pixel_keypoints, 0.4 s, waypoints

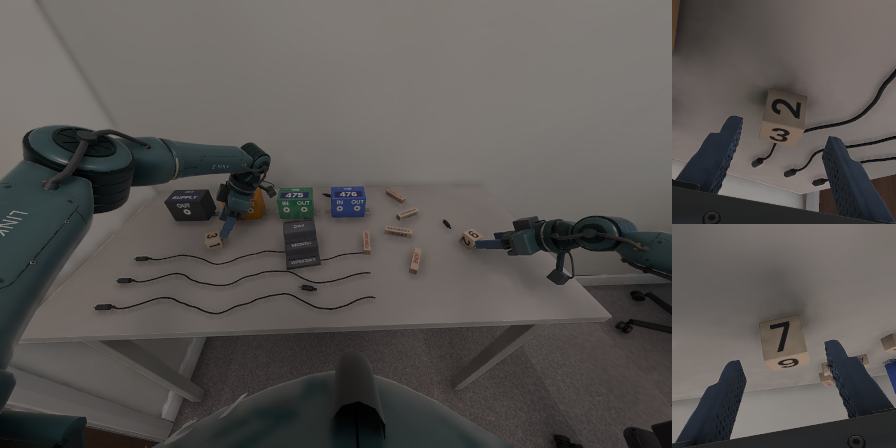R 406 43 589, -30 12 95, -91 27 -32, 63. L -308 2 619, -53 76 38, 37 61 -70, 63. Base. Camera 476, 0 -75 -66

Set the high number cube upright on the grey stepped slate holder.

R679518600 B500500500
